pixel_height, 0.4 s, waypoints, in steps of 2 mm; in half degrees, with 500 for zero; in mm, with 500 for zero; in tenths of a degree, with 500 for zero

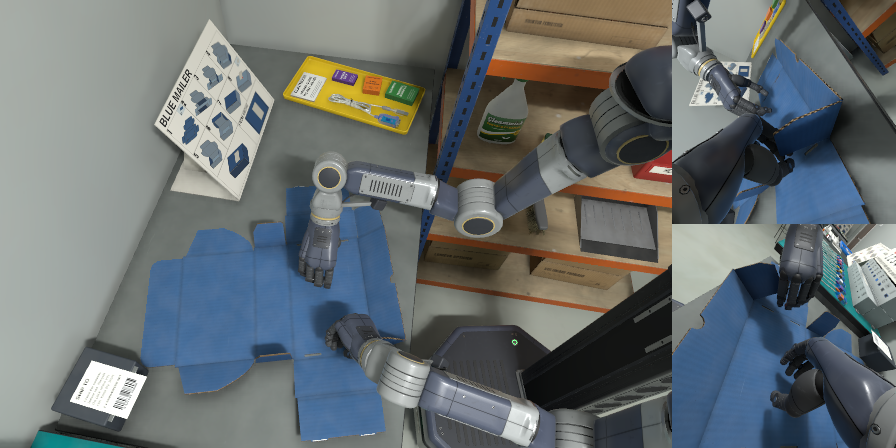R -8 917 448, 1 100 6, -18 7 -98, 39, tips 15 23 124, 21 84 126, 4 71 125, -12 71 122, -28 73 109. L 31 915 273, -36 93 -4, 14 1 -99, 2, tips 16 -36 123, 21 -53 125, 3 -54 125, -13 -48 121, -27 -51 110. Base. Camera 1760, 1 85 52, 100 -1 0

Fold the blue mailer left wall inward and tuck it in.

R301240449511473531494t500500500i500487499m500500500r500500500l500500500 L337342425502489471538t499517501i500480501m500480500r500477501l499478500 B500500500
